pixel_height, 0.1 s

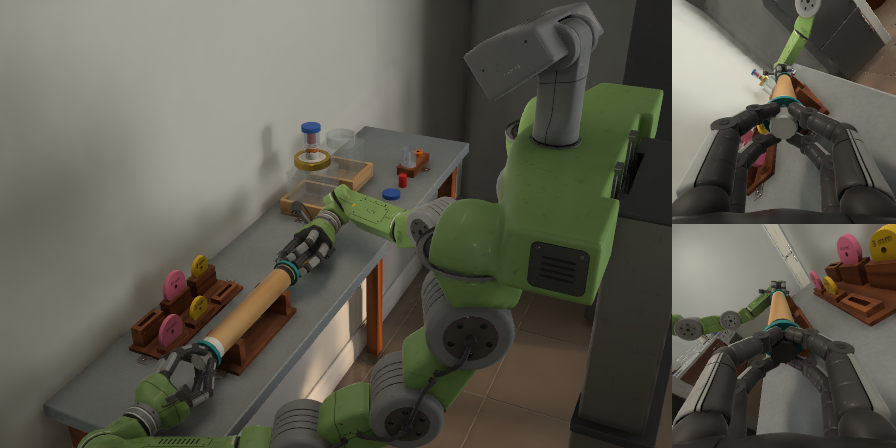R -115 890 1374, -44 10 -89, -70 58 41, 1, tips 19 -8 144, 18 9 145, -18 11 146, -18 -12 146. L -262 891 1078, 44 0 90, 55 79 -27, 7, tips 19 11 145, 18 -12 145, -18 -9 145, -18 10 145. Base. Camera 955, -1 50 87, 100 2 0

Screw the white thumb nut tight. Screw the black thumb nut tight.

R291266065474506447499t499506497i500488494m500485493r500514494 L199361064525500553493t500491496i500513494m500510496r500489495 B500500500
